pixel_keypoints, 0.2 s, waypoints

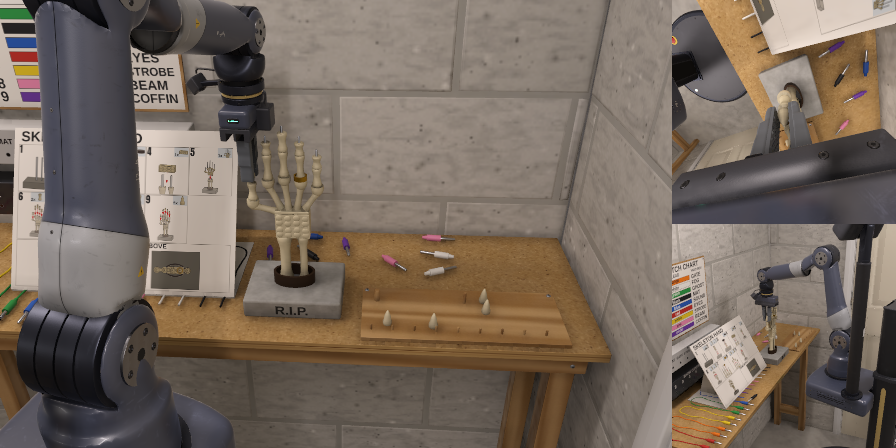R -141 -86 999, 1 87 50, 15 -49 86, 14. Base. Camera 674, -1 -87 -50

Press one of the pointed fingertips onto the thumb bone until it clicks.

R407315500411425506415417494 B500500500
